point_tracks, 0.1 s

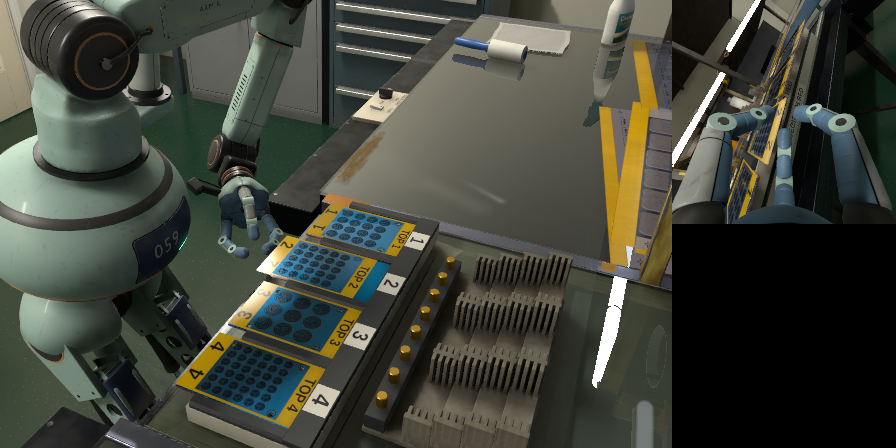R -131 31 1027, 27 62 -73, -3 77 64, 25, tips 0 -21 146, 18 11 147, -18 11 146. Base. Camera 1428, 1 -82 -57
0: (241.5, 197.9, 1.115)
1: (252.7, 231.8, 1.012)
2: (254.1, 252.9, 1.041)
3: (0.000, -0.021, 0.146)
4: (0.018, 0.011, 0.147)
5: (-0.018, 0.011, 0.146)
base: (0.000, 0.000, 0.000)

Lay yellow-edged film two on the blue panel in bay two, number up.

0: (243.2, 198.0, 1.104)
1: (257.1, 231.6, 1.002)
2: (258.4, 253.0, 1.031)
4: (0.018, 0.011, 0.146)
5: (-0.017, 0.010, 0.146)
